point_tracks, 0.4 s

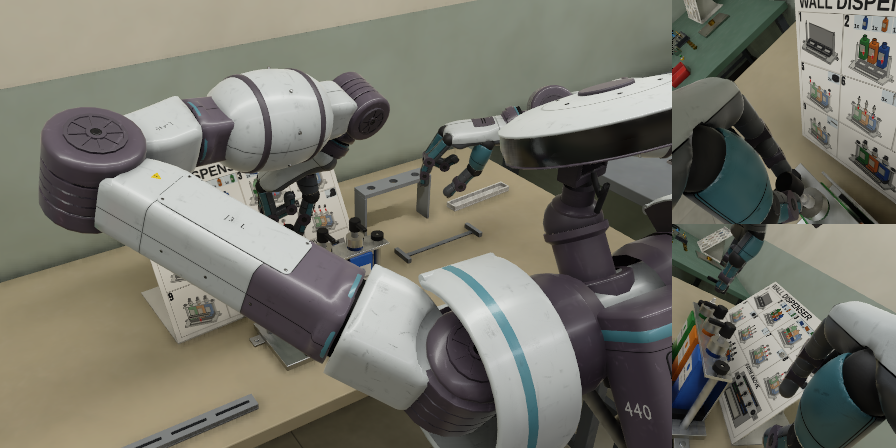R 199 -79 1386, -45 77 45, -89 -37 -25, 18, tips 21 31 154, 23 84 155, 9 55 93. L -82 6 1238, 2 85 52, 98 -12 15, 5, tips 21 -41 153, 23 -77 155, 9 -56 78. Base. Camera 1671, -2 -85 -52
0: (470.3, 130.9, 1.332)
1: (445.8, 185.9, 1.391)
2: (428.9, 178.4, 1.381)
3: (0.021, 0.031, 0.154)
4: (0.023, 0.084, 0.155)
5: (0.009, 0.055, 0.093)
10: (283.7, 164.3, 1.175)
11: (294.7, 225.4, 1.240)
12: (280.5, 227.1, 1.236)
13: (0.021, -0.041, 0.153)
14: (0.023, -0.077, 0.155)
15: (0.009, -0.056, 0.078)
base: (0.000, 0.000, 0.000)

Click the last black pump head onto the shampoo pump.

0: (469.8, 130.9, 1.330)
1: (445.3, 185.9, 1.390)
2: (428.5, 178.4, 1.380)
4: (0.023, 0.085, 0.155)
10: (284.5, 167.8, 1.179)
11: (294.4, 228.9, 1.242)
12: (283.0, 230.4, 1.239)
13: (0.023, -0.058, 0.147)
14: (0.027, -0.061, 0.149)
